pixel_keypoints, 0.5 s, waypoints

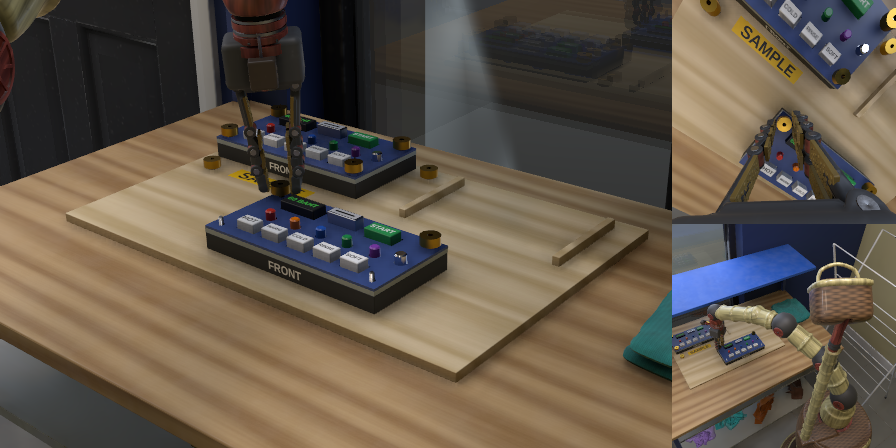R -71 -63 1353, 9 88 47, 100 -9 -2, 27. Base. Camera 589, -3 -91 -42

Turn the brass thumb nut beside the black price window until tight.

R430285499424431491460411508 B500500500
